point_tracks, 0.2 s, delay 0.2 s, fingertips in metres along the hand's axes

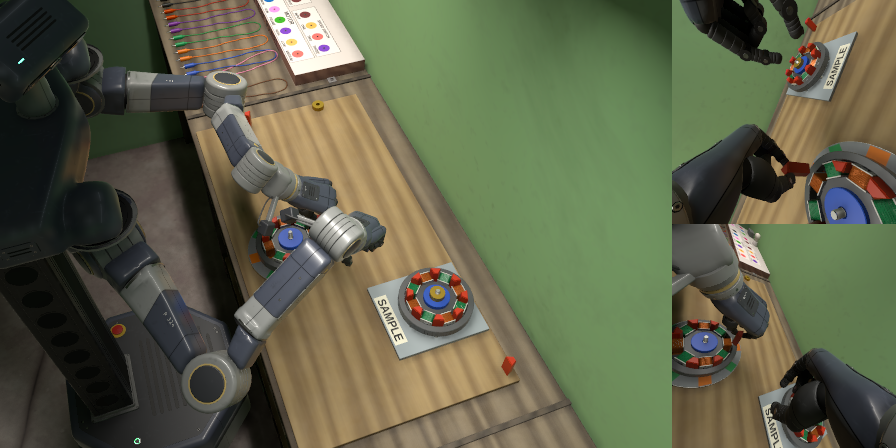R 33 56 1244, -1 61 79, 42 -72 56, 12, tips 15 28 124, 15 67 125, 7 43 74, -10 40 66, -21 39 60. L -35 -15 1392, 3 31 95, -100 -6 5, 2, tips 15 -35 124, 16 -59 125, 7 -45 63, -10 -42 56, -22 -42 51. Base. Camera 2011, 0 -62 -79
0: (353.9, 213.5, 1.149)
1: (348.5, 258.1, 1.235)
2: (355.2, 245.8, 1.253)
3 thumb: (0.015, 0.028, 0.124)
4 index: (0.015, 0.067, 0.125)
5 middle: (0.007, 0.043, 0.074)
6 ring: (-0.010, 0.040, 0.066)
7 little: (-0.021, 0.039, 0.060)
10: (315.5, 196.9, 1.278)
11: (313.7, 215.9, 1.393)
12: (323.7, 216.6, 1.392)
13 thumb: (0.015, -0.035, 0.124)
14 index: (0.016, -0.059, 0.125)
15 middle: (0.007, -0.045, 0.063)
16 ring: (-0.010, -0.042, 0.056)
17 little: (-0.022, -0.042, 0.051)
base: (0.000, 0.000, 0.000)

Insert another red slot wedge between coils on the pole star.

0: (353.8, 213.0, 1.149)
1: (348.5, 257.7, 1.235)
2: (355.2, 245.5, 1.253)
4 index: (0.015, 0.066, 0.125)
7 little: (-0.021, 0.039, 0.059)
10: (312.0, 204.8, 1.278)
11: (310.1, 223.2, 1.392)
12: (319.3, 223.6, 1.392)
13 thumb: (0.016, -0.047, 0.120)
14 index: (0.018, -0.047, 0.121)
15 middle: (0.007, -0.045, 0.062)
